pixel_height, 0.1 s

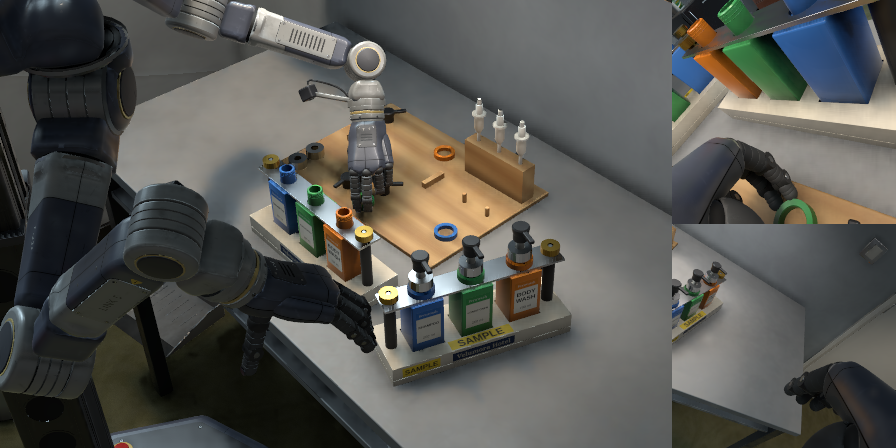R -91 776 763, 0 100 0, 92 0 38, 96, tips 15 -12 123, 21 106 124, 4 106 125, -13 107 122, -28 104 102. L -35 1136 1477, 0 100 0, 2 0 100, 36, tips 15 -19 125, 24 -70 125, 6 -70 125, -10 -40 66, -21 -39 59. Base. Camera 1160, -5 63 78, 100 7 0

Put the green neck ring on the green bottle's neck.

R302345384 L362197023500500500484t500498500i500501500m500503500r500500500l500500500 B500500500
